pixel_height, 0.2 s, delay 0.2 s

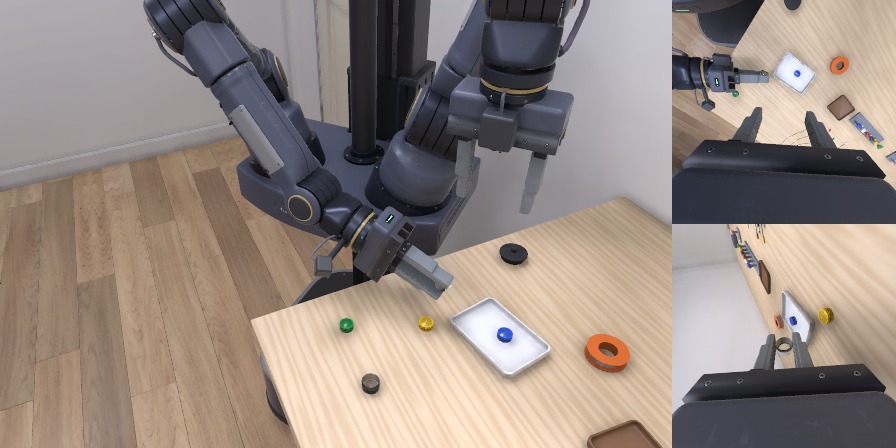R 125 532 539, 79 38 -49, -27 92 27, 23. L 166 342 491, 0 100 0, 86 0 -50, 62. Camera 603, -2 61 79, 100 4 0

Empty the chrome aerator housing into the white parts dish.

R408269073421464550494 L420239182501504500479
